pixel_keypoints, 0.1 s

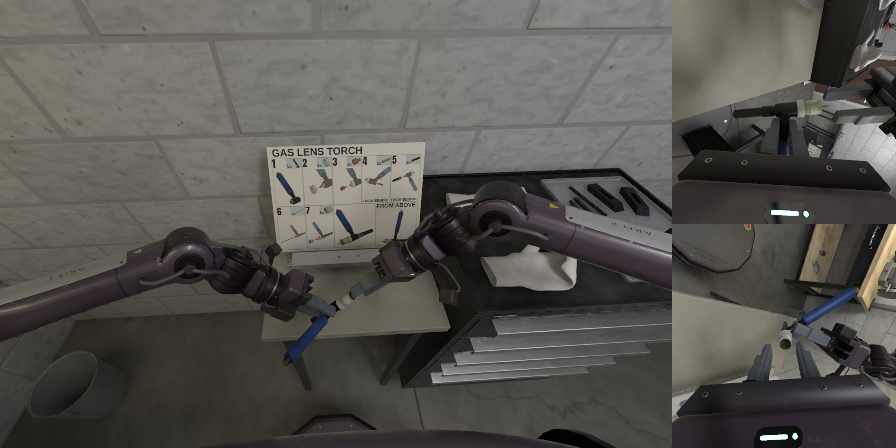R 54 133 535, -69 58 43, -61 -15 -78, 34. L -20 181 545, 77 49 41, 63 -52 -57, 13. Base. Camera 651, 0 -66 -75

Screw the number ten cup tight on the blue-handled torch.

R594537472550585475537587473 L445594507497626514492629503
